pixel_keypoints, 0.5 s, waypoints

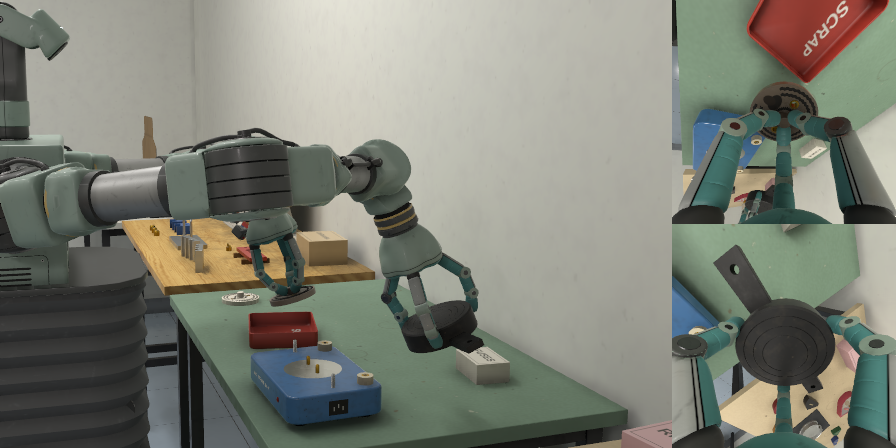R 147 143 1254, 37 91 20, 72 -15 -67, 100, tips 0 -56 147, 51 29 147, -51 29 147. L -85 112 1565, 31 94 12, 22 -19 96, 10, tips 0 14 146, 11 -7 146, -10 -6 147. Base. Camera 489, 0 -99 -16

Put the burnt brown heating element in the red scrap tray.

R570533500570646496628638504t500528496i462477491m538480492 L444519566446607565443611572t500488494i484508490m517510489 B500500500
